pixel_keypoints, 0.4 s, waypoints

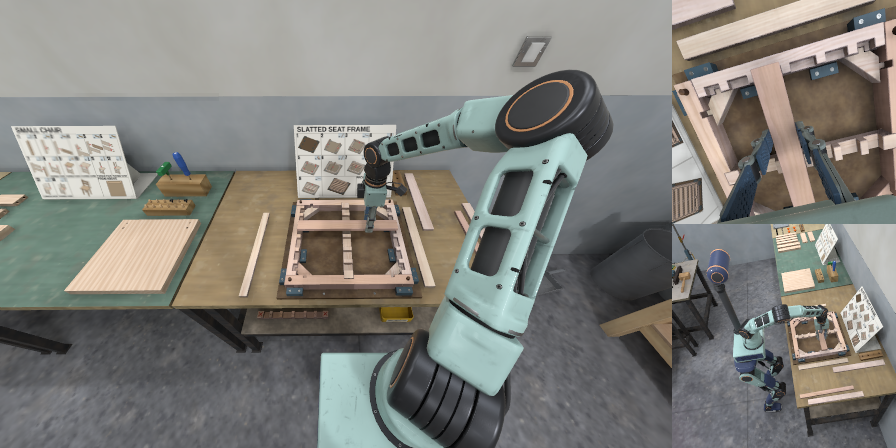R 117 -7 804, 0 65 76, 1 76 -65, 41. Base. Head 0 49. Camera 688, 0 -66 -75

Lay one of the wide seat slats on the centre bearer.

R535460502530489497531504505 B500500500 E500499
